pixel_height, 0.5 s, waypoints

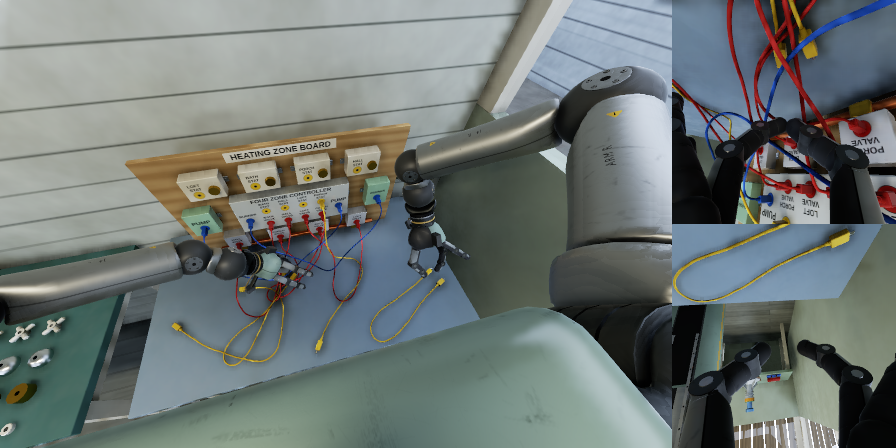R 269 588 275, 28 81 -52, 93 -8 36, 25, tips 0 -22 145, 23 102 129, 0 21 147, -23 103 129. L -161 671 338, 39 82 42, -76 3 65, 0, tips 0 11 143, 23 -94 136, 0 -4 146, -23 -94 136. Base. Camera 774, 0 80 60, 100 0 0

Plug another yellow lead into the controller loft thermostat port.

R429269187500500500501t500500500i500500501m500499500r500500500 L289268057t500498502i500492493m500503501r500491493 B500500500
